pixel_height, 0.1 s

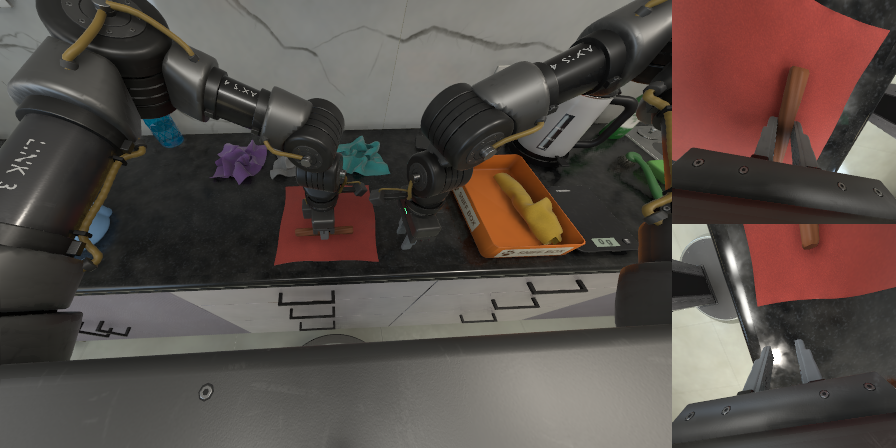R 161 455 268, 0 100 1, -10 0 99, 31. L -30 493 310, -1 100 0, 6 0 -100, 20. Base. Head -3 56. Camera 518, 0 83 56, 100 0 0

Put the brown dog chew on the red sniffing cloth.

R400239057500502500500 L326231016500503499494 B500500500
